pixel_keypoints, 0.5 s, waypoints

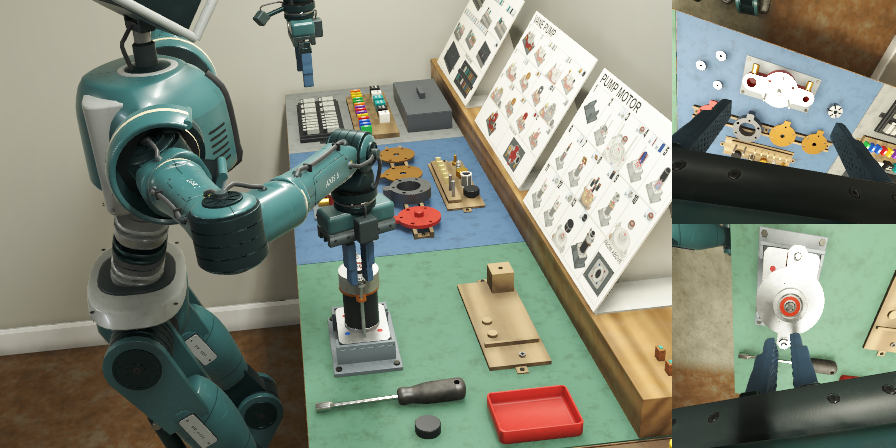R 38 79 1361, 7 89 45, 90 -25 35, 15. L -67 -325 1868, 8 89 45, -15 -43 89, 110. Base. Camera 845, -8 -89 -45

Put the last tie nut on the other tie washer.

R521452492516560492536551492 L463191500465262500472287500 B500500500
